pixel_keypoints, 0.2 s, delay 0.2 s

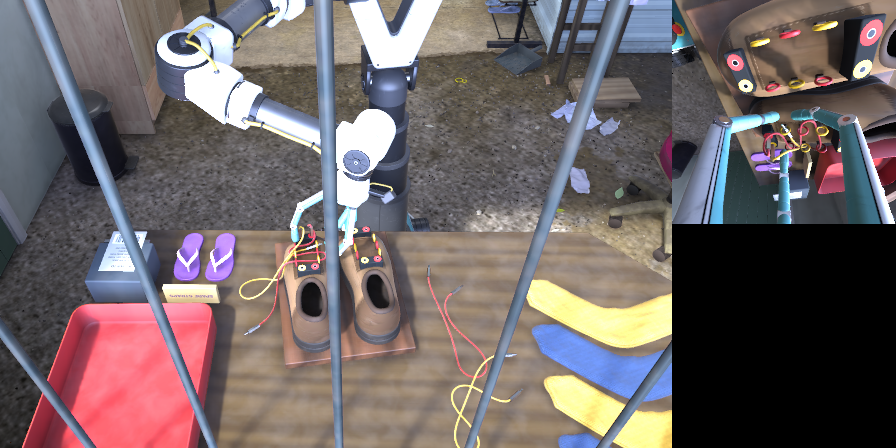R -25 44 1259, -31 71 64, -53 43 -73, 50, tips 0 -15 199, 17 9 197, -52 30 200. Base. Camera 1835, -2 -69 -72

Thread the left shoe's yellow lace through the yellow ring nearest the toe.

R505468500495520498479540502t500500500i489496504m500500500 B500500500
